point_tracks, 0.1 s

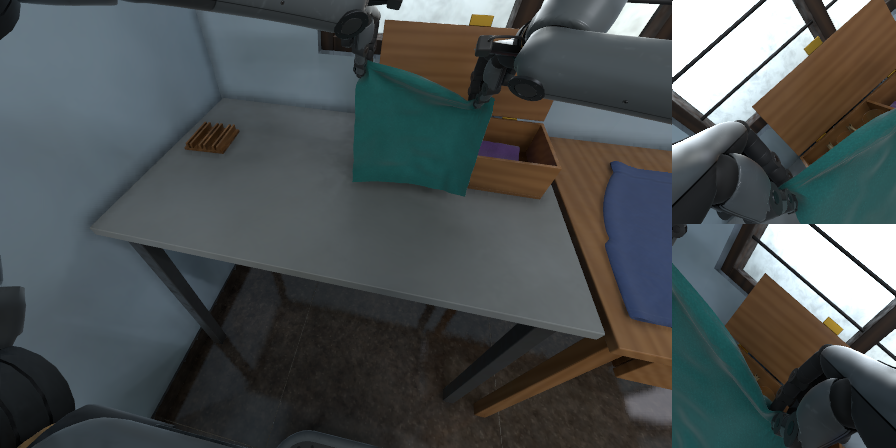R 269 -234 560, 0 50 86, 8 -86 50, 0, tips 17 43 121, 24 57 125, 6 54 123, -14 43 56. L 51 -301 569, 5 55 83, -34 79 -50, 0, tips 15 -40 124, 24 -51 125, 6 -47 123, -14 -43 56. Base. Head 12 49. Camera 509, 0 -66 -75
0: (509.5, 31.6, 0.457)
1: (478.4, 102.6, 0.555)
2: (476.7, 95.7, 0.565)
3: (0.017, 0.043, 0.121)
4: (0.024, 0.057, 0.125)
5: (0.006, 0.054, 0.123)
6: (-0.014, 0.043, 0.056)
10: (363.9, -9.7, 0.469)
11: (360.1, 68.5, 0.564)
12: (363.2, 63.0, 0.574)
13: (0.015, -0.040, 0.124)
14: (0.024, -0.051, 0.125)
15: (0.006, -0.047, 0.123)
16: (-0.014, -0.043, 0.056)
base: (0.000, 0.000, 0.000)
head: (0.202, 0.851)

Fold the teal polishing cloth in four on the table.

0: (506.1, 37.0, 0.468)
1: (476.2, 105.7, 0.566)
2: (474.5, 98.7, 0.576)
3: (0.020, 0.062, 0.112)
4: (0.023, 0.044, 0.119)
5: (0.006, 0.046, 0.118)
6: (-0.013, 0.042, 0.057)
10: (364.0, -5.7, 0.477)
11: (360.3, 70.6, 0.572)
12: (363.4, 65.1, 0.582)
13: (0.021, -0.071, 0.110)
14: (0.022, -0.034, 0.118)
15: (0.006, -0.035, 0.117)
16: (-0.013, -0.042, 0.057)
head: (0.203, 0.848)
